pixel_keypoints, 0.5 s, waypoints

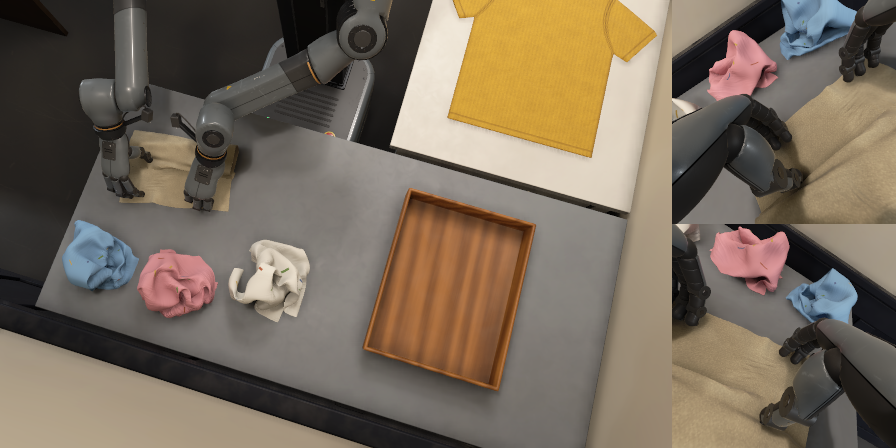R -466 -117 1195, 17 22 96, -26 95 -18, 70, tips 17 4 124, 27 90 125, 6 91 125, -16 90 121. L -320 -90 1188, -13 6 99, 32 -94 10, 36, tips 17 -20 124, 26 -73 125, 6 -73 124, -15 -73 121. Base. Camera 1165, 0 -20 -98

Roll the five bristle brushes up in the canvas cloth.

R277401502314398502300454502t500499500i500500500m500499500r500501500 L359434502373415504358478498t500524500i502476500m500463498r497469498 B500500500
